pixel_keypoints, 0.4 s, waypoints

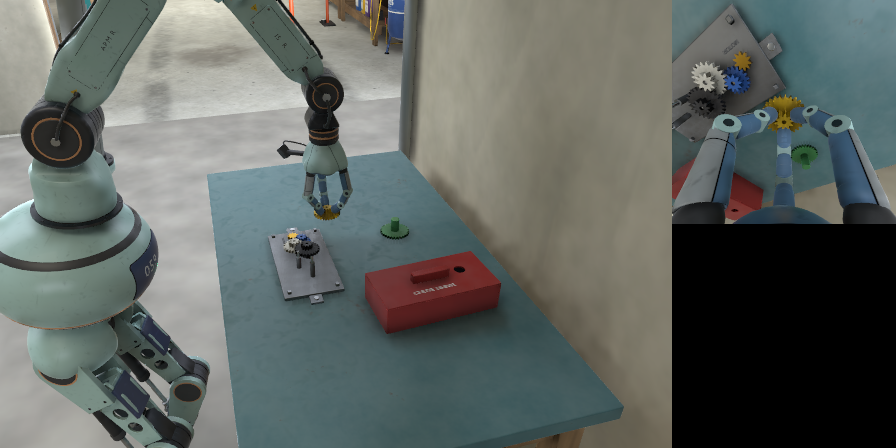R -20 -40 1173, 2 85 52, 74 -37 56, 18, tips 0 -17 147, 14 9 146, -15 9 146. Base. Camera 648, -2 -85 -52

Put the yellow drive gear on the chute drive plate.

R468414422466500428475493423t500506498i495496497m506496497 B500500500
